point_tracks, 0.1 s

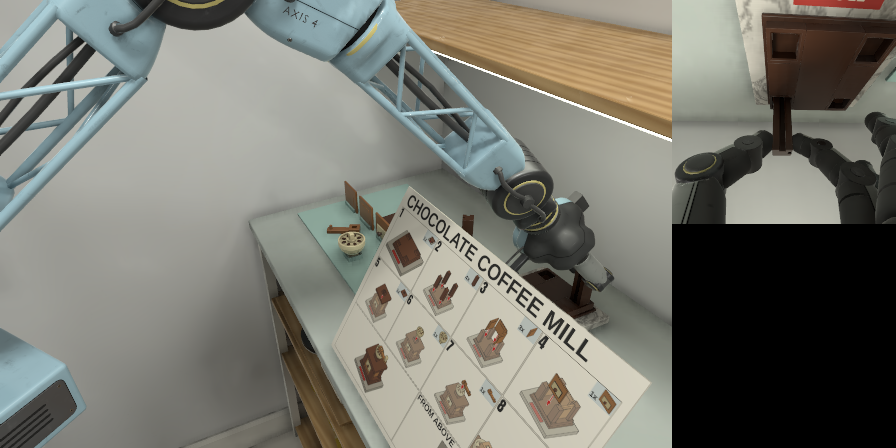R 397 75 849, 62 48 62, -39 -50 78, 16, tips 0 -23 176, 30 95 176, 0 17 178, -30 95 176. Base. Camera 1438, -8 -85 -52
0: (553.0, 234.4, 0.775)
1: (588.2, 275.6, 0.835)
2: (571.5, 263.1, 0.863)
3: (0.000, -0.023, 0.176)
4: (0.030, 0.095, 0.176)
5: (0.000, 0.017, 0.178)
6: (-0.030, 0.095, 0.176)
base: (0.000, 0.000, 0.000)

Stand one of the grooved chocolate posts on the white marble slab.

0: (551.8, 238.4, 0.779)
1: (583.3, 276.4, 0.845)
2: (573.6, 269.0, 0.862)
3: (0.000, -0.010, 0.171)
4: (0.030, 0.094, 0.176)
5: (0.000, -0.001, 0.170)
6: (-0.030, 0.094, 0.176)
